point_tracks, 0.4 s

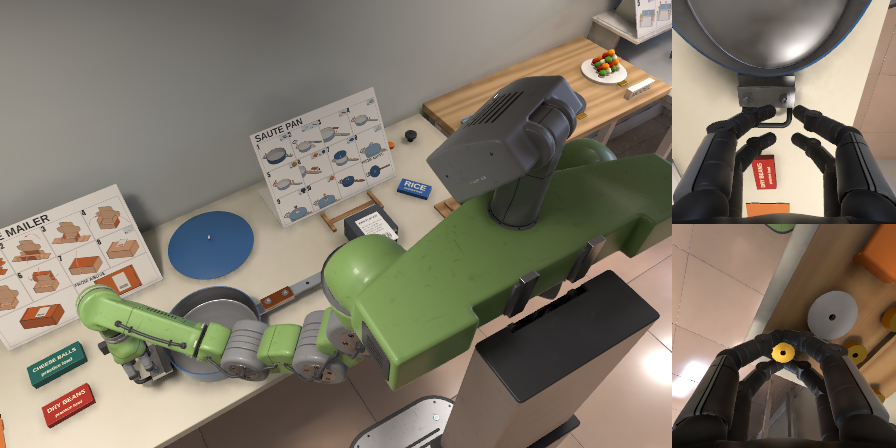R 567 -22 1552, 3 64 76, -87 -35 34, 0, tips 19 -7 146, 18 4 145, -18 5 146, -18 -7 146. L -454 324 1204, 3 64 77, 51 65 -57, 18, tips 18 17 147, 18 -17 147, -18 -17 146, -18 17 147. Base. Camera 2041, -3 -64 -77
0: (533.8, 188.0, 1.460)
1: (526.7, 216.9, 1.549)
2: (520.0, 214.6, 1.555)
3: (0.019, -0.007, 0.146)
4: (0.018, 0.004, 0.145)
5: (-0.018, 0.005, 0.146)
6: (-0.018, -0.007, 0.146)
10: (122.3, 337.7, 1.112)
11: (142.7, 368.4, 1.193)
12: (137.9, 355.3, 1.215)
13: (0.018, 0.017, 0.147)
14: (0.018, -0.017, 0.147)
15: (-0.018, -0.017, 0.146)
16: (-0.018, 0.017, 0.147)
base: (0.000, 0.000, 0.000)

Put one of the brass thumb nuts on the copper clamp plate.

0: (535.6, 183.4, 1.446)
1: (528.3, 212.8, 1.534)
2: (521.6, 210.5, 1.541)
3: (0.019, 0.003, 0.141)
4: (0.018, -0.010, 0.138)
5: (-0.018, -0.011, 0.138)
6: (-0.018, 0.008, 0.138)
10: (122.2, 337.8, 1.112)
11: (142.6, 368.4, 1.193)
12: (137.9, 355.5, 1.215)
15: (-0.018, -0.017, 0.147)
